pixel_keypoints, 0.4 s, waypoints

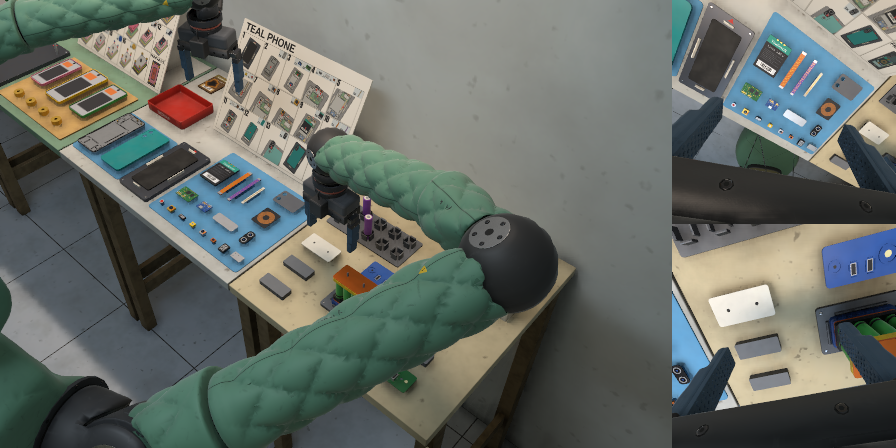R -9 17 1346, 0 71 70, 73 48 -48, 100. L -261 -309 1417, 0 71 71, 93 26 -26, 110. Camera 1882, 0 -70 -71

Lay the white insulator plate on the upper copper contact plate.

R483452560465494555504535558 L370207499
